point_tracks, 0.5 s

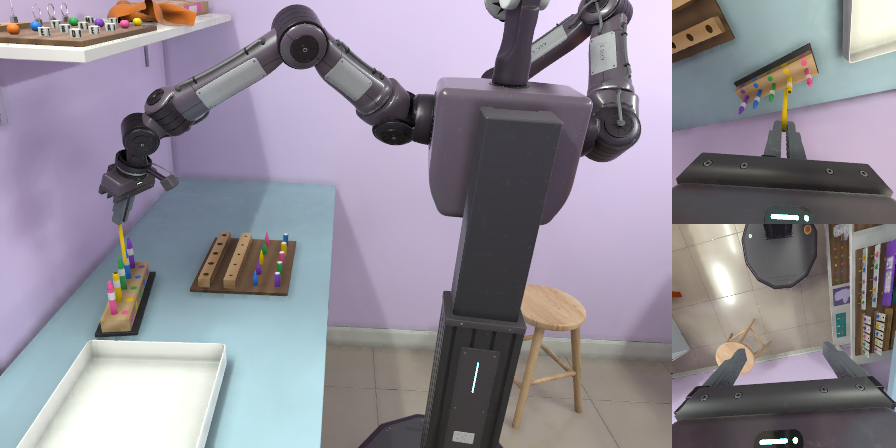R 396 -130 1499, -5 91 41, -99 -10 11, 110. L -463 -15 1116, -40 76 51, -38 37 -85, 7. Base. Camera 730, 5 -91 -42
0: (479.0, 137.3, 1.449)
1: (495.4, 180.0, 1.491)
2: (449.5, 175.9, 1.506)
10: (130.4, 170.4, 1.055)
11: (114.9, 218.1, 1.105)
12: (123.9, 213.6, 1.128)
base: (0.000, 0.000, 0.000)

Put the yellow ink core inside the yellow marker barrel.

0: (478.8, 137.3, 1.449)
1: (495.1, 180.0, 1.491)
2: (449.3, 175.9, 1.506)
10: (119.6, 176.5, 1.059)
11: (104.5, 223.6, 1.110)
12: (113.4, 219.1, 1.132)
